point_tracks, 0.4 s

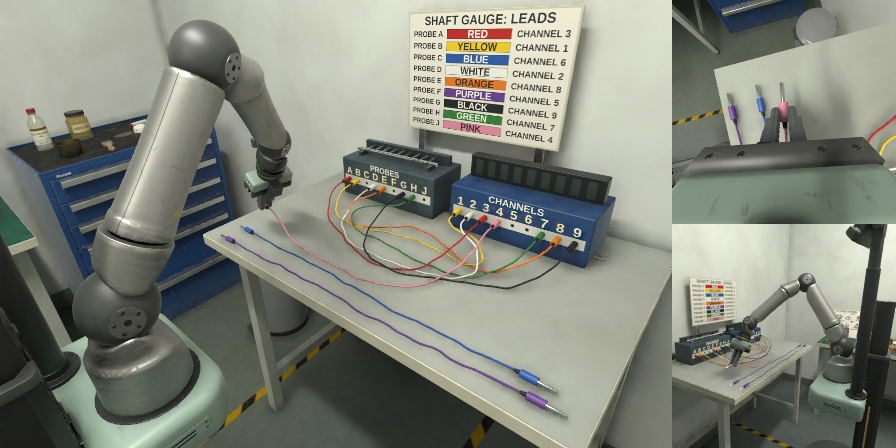R -190 -55 1133, -23 59 78, 80 -34 49, 12. Base. Camera 557, -7 -88 -47
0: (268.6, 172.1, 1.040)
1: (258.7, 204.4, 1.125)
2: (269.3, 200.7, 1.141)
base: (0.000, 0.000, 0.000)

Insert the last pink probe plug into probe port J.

0: (284.4, 169.2, 1.009)
1: (280.7, 199.8, 1.106)
2: (288.1, 198.2, 1.111)
